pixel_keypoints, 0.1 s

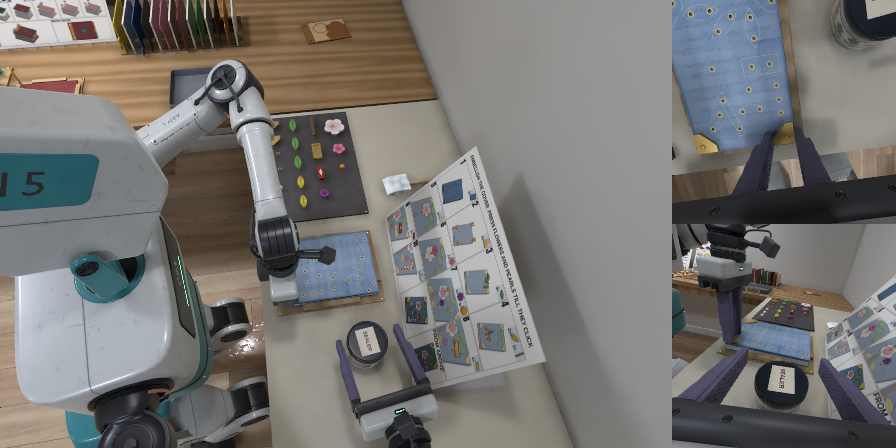R 64 223 799, -27 -65 71, 96 -22 16, 105. L -105 150 898, -3 49 87, 16 86 -48, 31. Base. Camera 898, 3 -49 -87

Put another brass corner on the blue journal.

R555759500501684500562658500 L447572507452618508450589504
